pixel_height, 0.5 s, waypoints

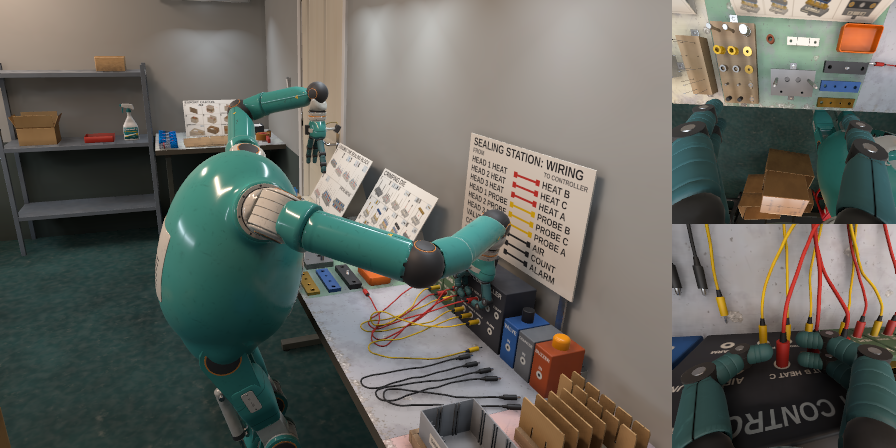R 355 636 1175, -11 98 19, -38 -21 90, 23, tips 0 -20 129, 12 19 131, -12 21 130. L -59 397 1692, 0 100 0, 31 0 -95, 126, tips 0 75 145, 12 -74 147, -12 -74 147. Base. Camera 733, 0 34 94, 100 -1 0

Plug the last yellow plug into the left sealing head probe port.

R472302121496495496499t500499501i500499500m500498500 L316163336 B500500500
